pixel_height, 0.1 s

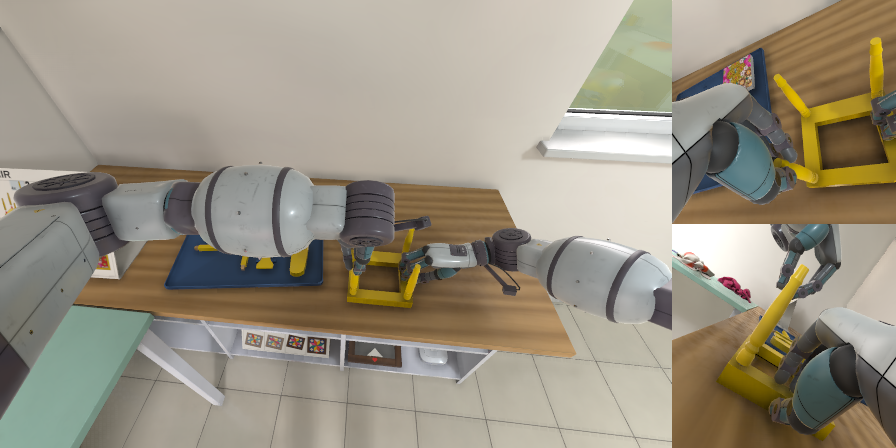R 207 651 429, -56 82 6, -82 -57 7, 18, tips 21 38 153, 30 77 154, 6 76 153. L 46 530 381, 3 99 -16, 25 -17 -95, 2, tips 22 -47 152, 33 -72 154, 8 -67 154. Base. Head 6 46. Camera 686, 0 72 70, 100 0 0

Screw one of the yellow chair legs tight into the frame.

R410277028499500499496t500500500i500500500m501492498 L355263156500557500498t501487495i499507498m500505497 B500500500
